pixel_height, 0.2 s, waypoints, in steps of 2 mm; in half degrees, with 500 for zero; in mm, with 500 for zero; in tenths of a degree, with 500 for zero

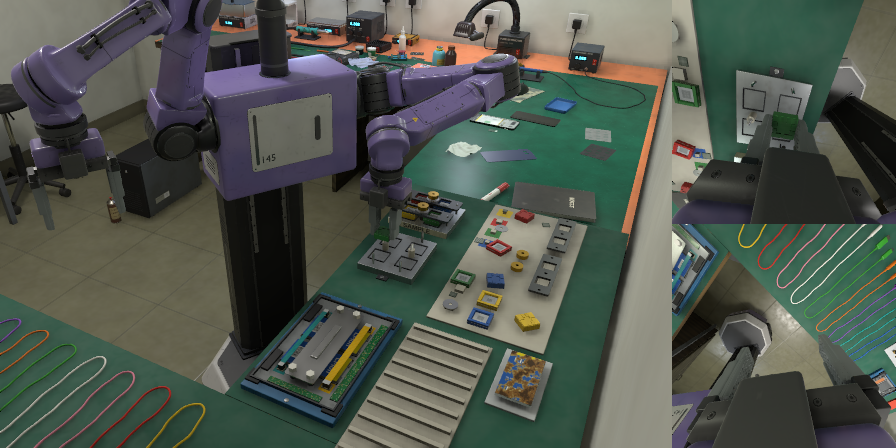R -395 473 803, 0 100 0, -88 0 -47, 94. L 97 682 1069, 1 100 1, -88 0 48, 33. Base. Camera 1563, 0 53 85, 100 1 0

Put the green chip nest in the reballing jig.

R084210545 L379233437499500501496 B500500500
